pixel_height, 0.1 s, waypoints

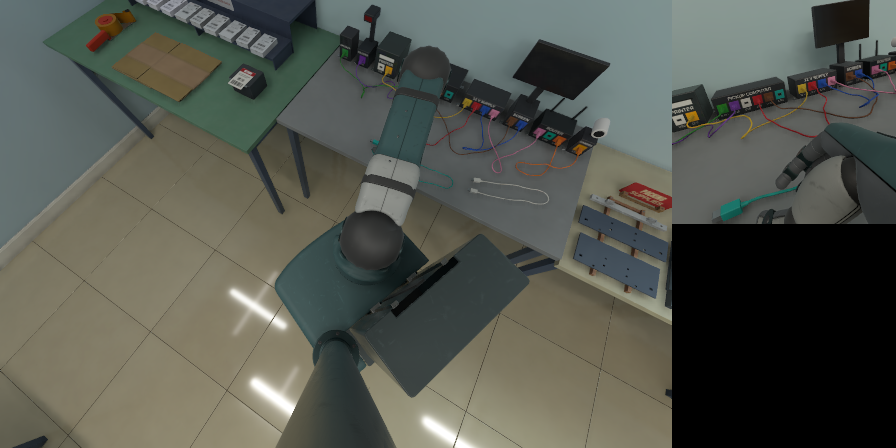R 199 840 642, -33 62 71, 91 0 42, 15, tips 15 26 125, 15 67 125, 7 44 74. Base. Head -38 69. Camera 903, 0 93 36, 100 0 0

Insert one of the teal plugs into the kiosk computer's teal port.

R385150056498498499501t500500499i500501500m500500501 B500500500
